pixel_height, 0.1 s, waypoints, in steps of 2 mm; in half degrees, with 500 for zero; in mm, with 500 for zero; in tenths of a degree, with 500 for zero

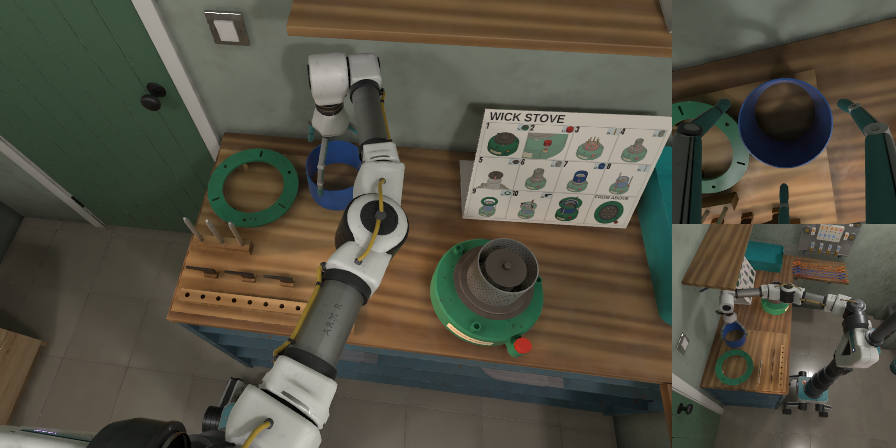R -42 899 631, 0 100 0, 64 0 -77, 175, tips 0 -97 199, 84 48 199, -84 48 199. Base. Camera 1893, -4 89 45, 100 4 0

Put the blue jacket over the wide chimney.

R335163487500501500500i500500500m500500500 B500499500
